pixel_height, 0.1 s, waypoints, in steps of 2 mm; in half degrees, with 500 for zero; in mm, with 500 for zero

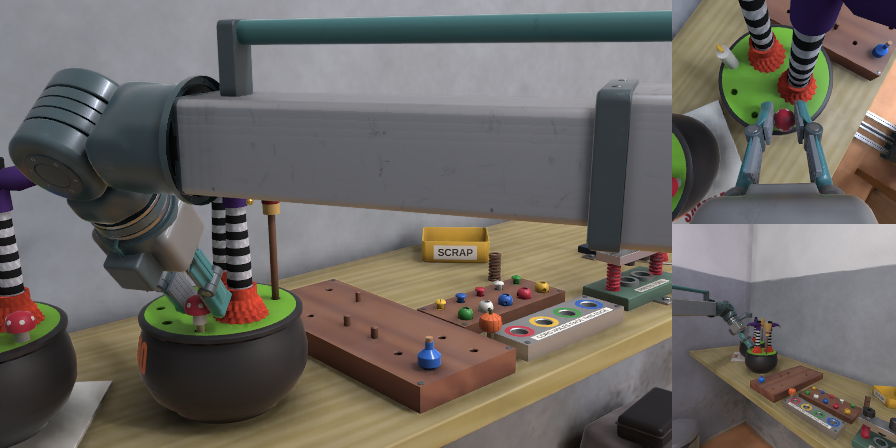R -134 237 678, 22 75 62, 94 0 -33, 24. Camera 1152, -1 24 97, 100 3 0

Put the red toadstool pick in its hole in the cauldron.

R200305453500500500476
